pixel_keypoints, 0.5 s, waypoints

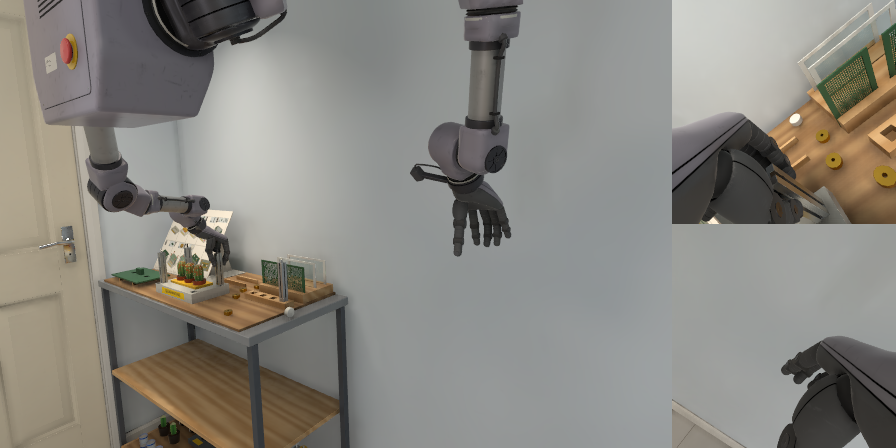R 271 42 853, 4 99 14, 65 -13 75, 96, tips 15 -12 123, 26 105 124, 5 106 125, -16 106 122, -40 102 103. L -412 134 1491, 4 99 15, -67 14 -73, 17, tips 15 -30 124, 22 -63 126, 5 -63 125, -12 -43 56, -28 -41 51. Base. Camera 453, -4 -99 -14

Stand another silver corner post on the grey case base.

R633441500 L380505499376558496389554502t500507500i501493500m500493500r500502507l501503505 B500500500
